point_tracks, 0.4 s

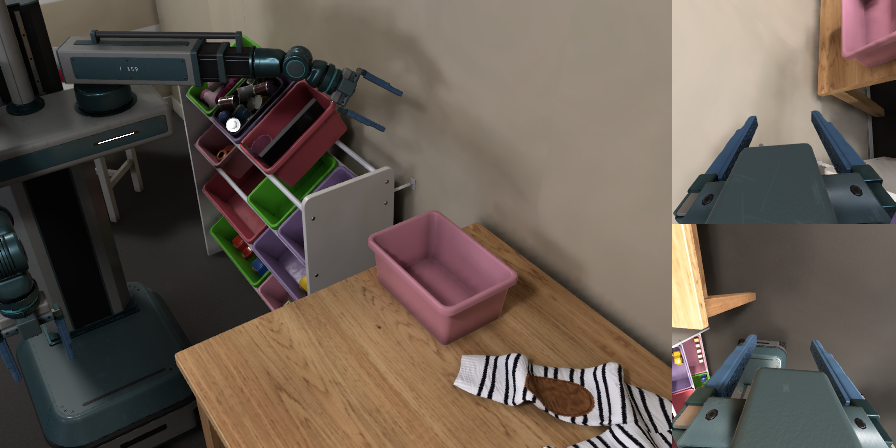R -510 241 1248, 3 80 61, -85 34 -41, 80. L 124 -268 1682, 89 42 19, -44 90 8, 80. Camera 1854, -3 -80 -60
0: (22.6, 312.0, 1.175)
1: (71.3, 349.8, 1.268)
2: (13.0, 373.7, 1.227)
10: (342.4, 85.8, 1.659)
11: (378.2, 128.3, 1.686)
12: (397.1, 89.7, 1.678)

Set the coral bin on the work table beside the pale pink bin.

0: (22.5, 311.9, 1.175)
1: (71.2, 349.7, 1.268)
2: (12.9, 373.6, 1.227)
10: (334.6, 70.7, 1.732)
11: (368.6, 109.9, 1.778)
12: (385.7, 72.5, 1.764)
